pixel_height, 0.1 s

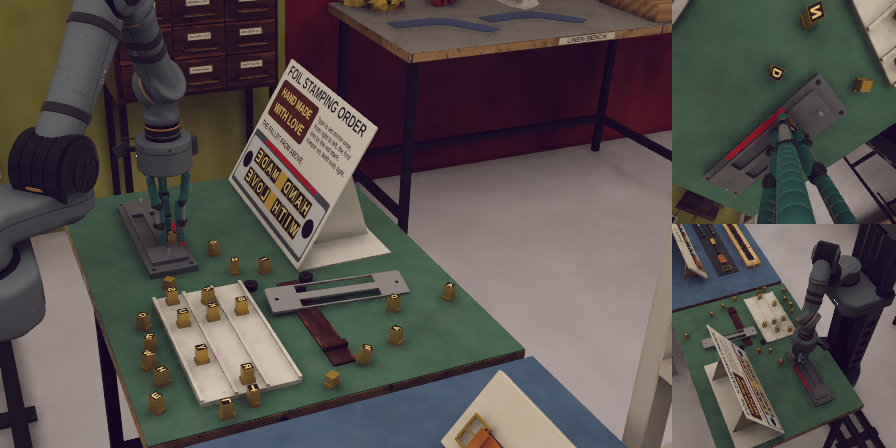R -296 827 1514, 0 100 0, 40 0 -92, 23. Base. Camera 853, 1 47 88, 100 -2 0

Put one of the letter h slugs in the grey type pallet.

R169233024500500500513 B500500500
